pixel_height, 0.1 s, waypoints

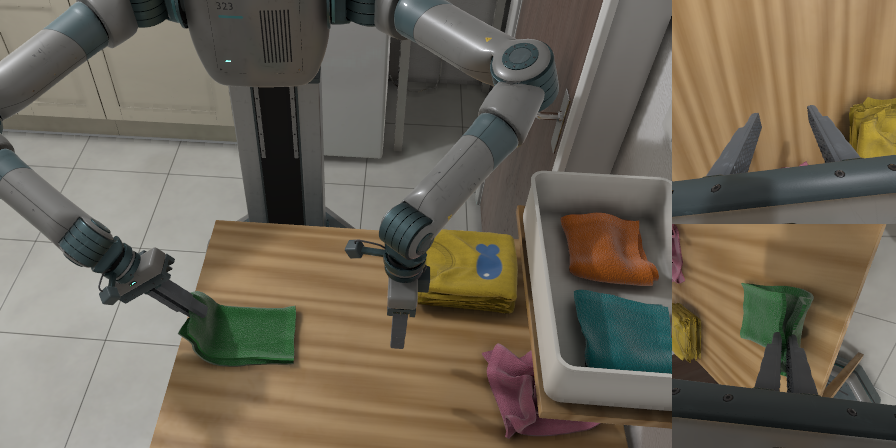R -280 1100 782, 63 78 -2, -78 63 3, 8. L 104 1055 718, 0 100 0, 9 0 100, 66. Base. Camera 1184, -1 74 68, 100 1 0

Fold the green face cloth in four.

R215306100501500525500 L397323130500500500500 B500501500
